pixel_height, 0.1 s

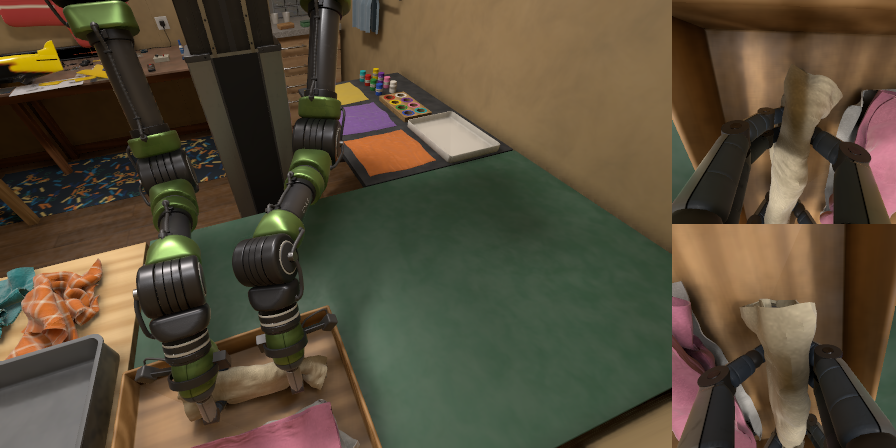R -223 571 175, 0 100 1, -23 -1 97, 0, tips 0 -18 144, 12 -3 145, -12 -2 146. L -96 571 216, 0 100 0, 27 0 -96, 1, tips 0 18 144, 12 -1 145, -12 -1 145. Base. Camera 600, -3 70 72, 100 4 0

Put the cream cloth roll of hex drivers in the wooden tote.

R220391029500500500501t500510497i500495497m500493496 L294365029500500500499t500492497i500507497m500507497 B500500500
